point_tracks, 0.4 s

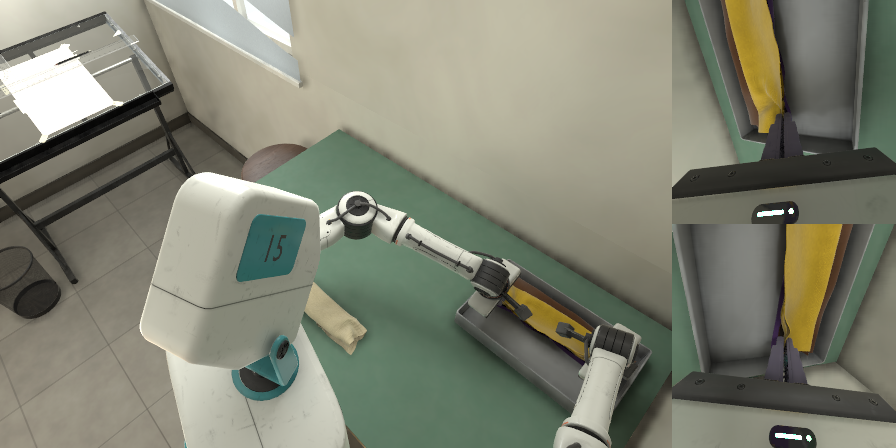R 600 322 959, 45 42 79, 64 -77 5, 3. L 413 190 1091, 40 32 86, -62 79 -1, 3. Base. Camera 1025, -7 -65 -76
0: (607.5, 358.4, 0.864)
1: (601.4, 371.8, 0.959)
2: (607.8, 363.5, 0.960)
10: (494.2, 289.1, 0.988)
11: (495.1, 301.4, 1.091)
12: (500.7, 294.3, 1.091)
base: (0.000, 0.000, 0.000)

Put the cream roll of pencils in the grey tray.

0: (608.9, 356.8, 0.863)
1: (598.7, 375.2, 0.957)
2: (611.3, 358.9, 0.960)
10: (496.0, 287.1, 0.986)
11: (493.0, 304.5, 1.089)
12: (504.2, 290.3, 1.090)
